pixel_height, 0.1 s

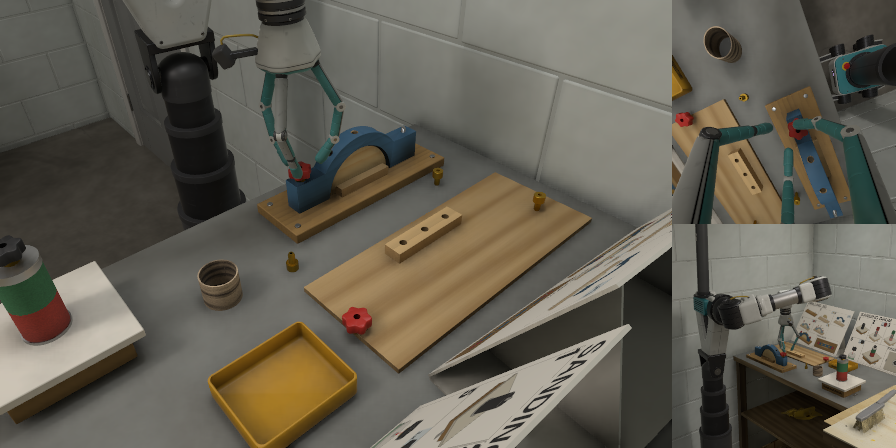R -64 406 669, 5 100 -4, 24 3 97, 40, tips 0 -26 198, 25 8 198, -19 19 198. Camera 517, -2 62 79, 100 4 0

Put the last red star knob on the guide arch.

R313177125484465488506t500497501i501506501m495497501
